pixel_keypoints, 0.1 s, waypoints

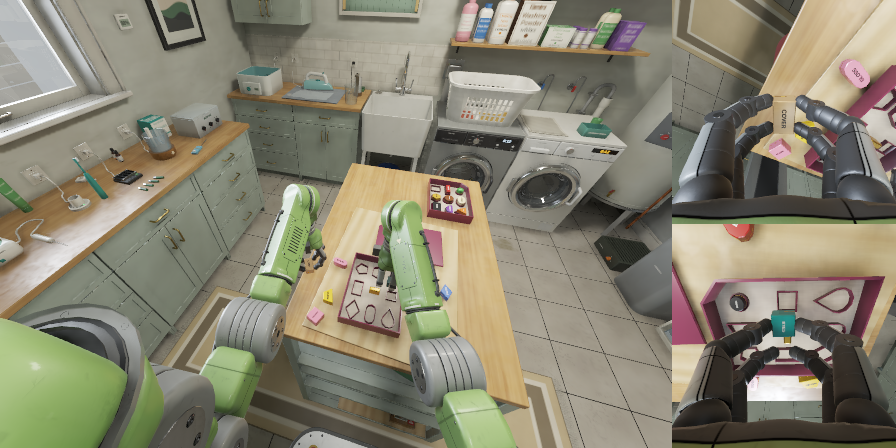R 153 165 757, 0 72 70, -26 67 -69, 22, tips 18 -19 146, 18 19 146, -18 13 145, -18 -14 145. L -86 123 796, 0 72 70, 97 -15 16, 22, tips 18 19 146, 18 -19 146, -18 -19 146, -18 19 146. Base. Head 15 45. Camera 747, 1 -72 -70

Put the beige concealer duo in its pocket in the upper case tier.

R556544499551575492549586506t500506498i500493498m500500500r500500500 L469518500477554498468557501t500497499i500506498m500506499r500494498 B500500500 E499499
